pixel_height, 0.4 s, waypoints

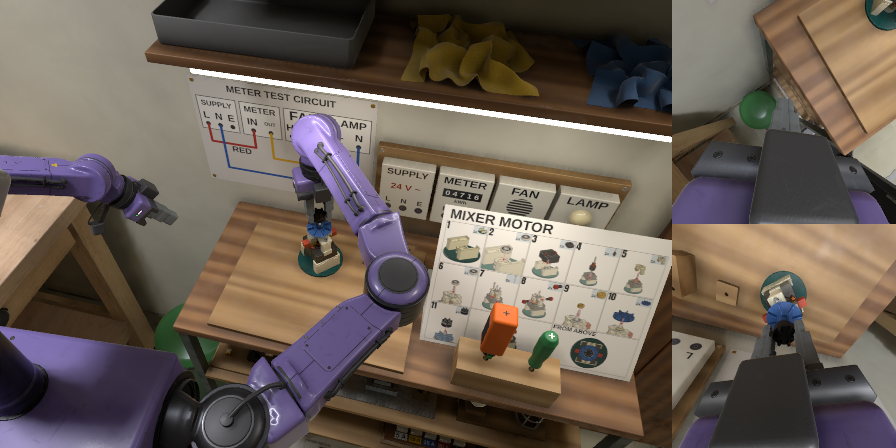R -34 775 726, 0 100 0, -96 0 -27, 29. L -372 820 755, 45 84 29, 53 0 -85, 0. Base. Camera 947, 0 74 67, 100 0 0

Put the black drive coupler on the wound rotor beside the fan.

R318217158500500500471 L169216127 B500500500
